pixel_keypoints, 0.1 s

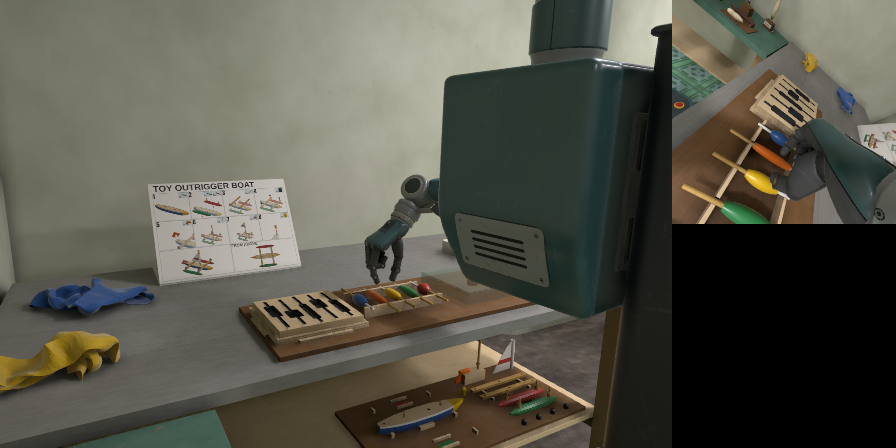R 115 127 1110, 0 98 18, -89 8 -45, 16, tips 15 25 124, 15 68 125, 6 43 74, -10 40 66, -22 39 59. Base. Camera 422, 1 -98 -20

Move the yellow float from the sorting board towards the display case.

R548506501552578500542582503t500500500i500500500m500500500r500500500l500500500 B500500500
